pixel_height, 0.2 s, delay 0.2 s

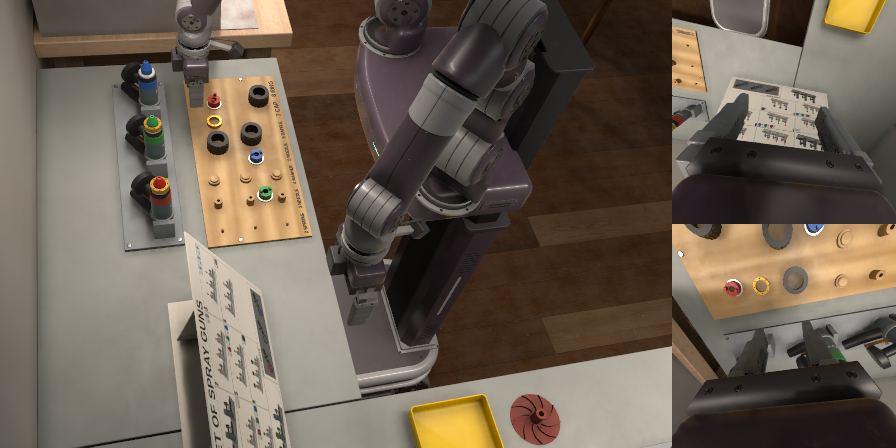R -139 1161 1101, 0 100 0, 22 0 -97, 50. L 165 957 527, 0 100 0, 23 0 -97, 94. Base. Camera 1315, 12 82 56, 99 -15 0

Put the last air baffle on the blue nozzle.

R210103078501500500500 L348288358 B500500500
